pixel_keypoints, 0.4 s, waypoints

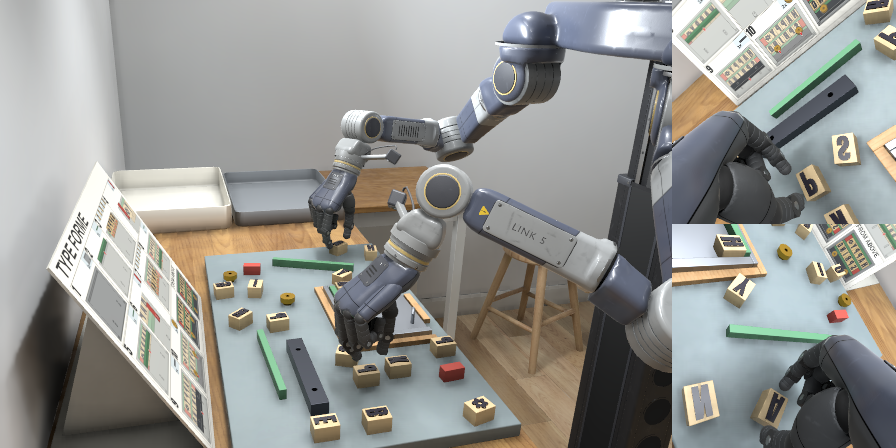R 4 29 1261, 7 90 44, -66 37 -65, 23, tips 15 20 124, 16 74 125, 6 43 74, -10 40 66, -21 39 60. L 44 167 815, 11 92 38, 96 -20 21, 10, tips 15 -29 125, 15 -64 125, 7 -44 74, -10 -40 66, -21 -39 59. Base. Camera 518, 3 -94 -35

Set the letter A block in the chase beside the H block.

R497446502509518503493531500t500500500i500500500m500500499r500500499l500500500 L523566500541681500523688501t500500500i500501499m500500500r500500500l500500500 B500500500
